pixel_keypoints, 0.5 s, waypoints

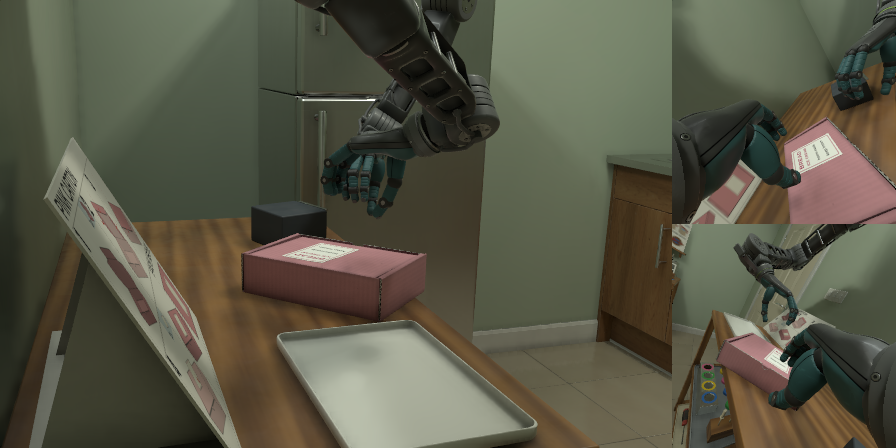R 55 -42 1275, -8 95 -31, -31 -32 -90, 52, tips 15 12 125, 21 79 125, 4 80 125, -13 80 121. L 34 -40 1059, -35 85 39, 80 48 -35, 60, tips 15 -9 124, 21 -84 125, 4 -84 125, -12 -85 122. Base. Camera 365, 2 -97 -23

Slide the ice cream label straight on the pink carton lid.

R570433470566529448558512468t500514500i500487500m500487500r500487500 L550352498541476499501441498t500501500i500500500m500500500r500500500 B500500500
